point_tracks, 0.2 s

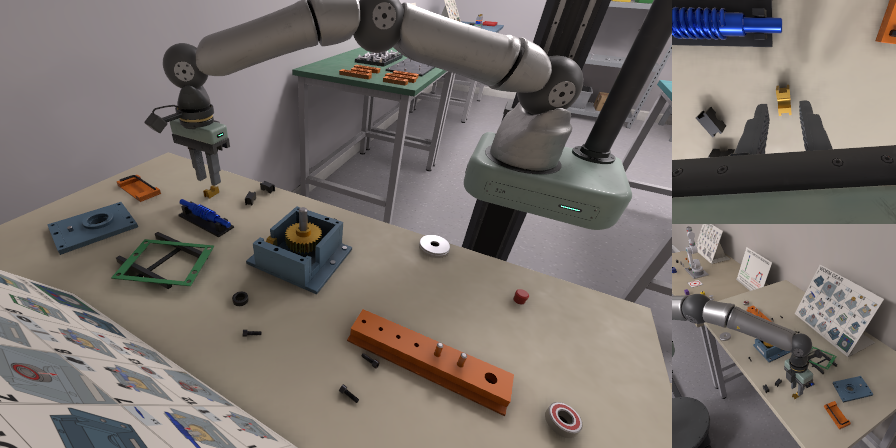R -279 -104 765, -3 81 58, -89 -29 36, 31. Base. Camera 421, 4 -81 -59
0: (196.5, 121.7, 0.695)
1: (216.1, 178.4, 0.756)
2: (198.6, 172.8, 0.774)
base: (0.000, 0.000, 0.000)

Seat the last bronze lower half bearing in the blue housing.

0: (198.3, 130.4, 0.706)
1: (217.4, 185.7, 0.767)
2: (200.2, 179.9, 0.785)
